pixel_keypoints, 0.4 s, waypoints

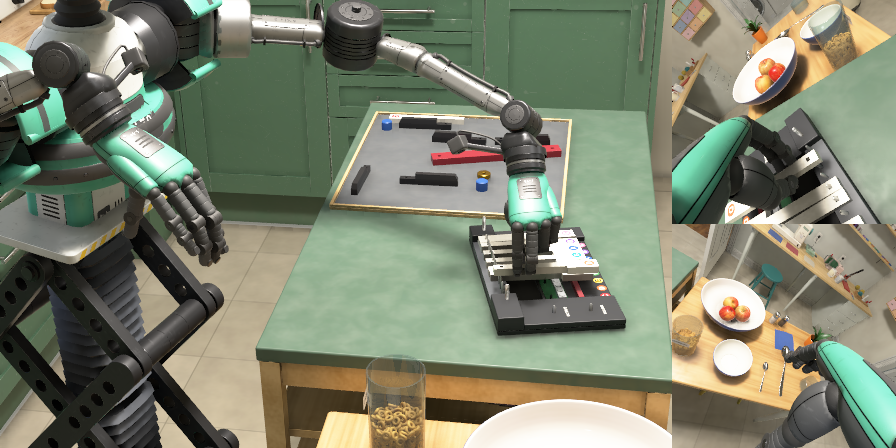R -181 15 1243, 5 89 46, 89 17 -42, 96, tips 15 -12 123, 21 106 124, 4 106 125, -13 107 122, -28 104 102. L 285 61 1711, 7 90 43, 0 -43 90, 8, tips 15 -35 124, 23 -58 125, 6 -59 125, -10 -42 56, -22 -42 51. Base. Camera 915, -4 -89 -46

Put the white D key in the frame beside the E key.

R324369500295503500380531500t500500500 L690458502682559500684569504t501484494i498509497m500507498r500499500l501501500 B500500500
